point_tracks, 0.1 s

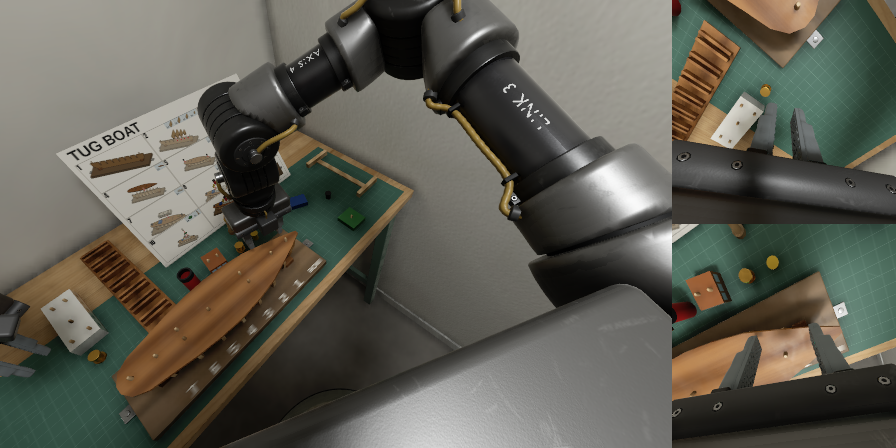R -151 23 592, -10 51 86, 80 -47 38, 56. L -439 194 401, 0 61 79, -19 78 -60, 18. Base. Camera 598, 0 -61 -79
0: (255.2, 201.2, 0.489)
1: (246.8, 242.8, 0.578)
2: (278.8, 225.3, 0.606)
10: (-67.3, 333.6, 0.306)
11: (16.5, 373.3, 0.390)
12: (39.0, 345.1, 0.413)
base: (0.000, 0.000, 0.000)

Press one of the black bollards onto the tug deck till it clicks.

0: (274.7, 182.4, 0.526)
1: (269.7, 221.1, 0.621)
2: (293.4, 212.7, 0.636)
10: (-68.0, 334.1, 0.306)
11: (16.0, 373.7, 0.390)
12: (38.5, 345.4, 0.412)
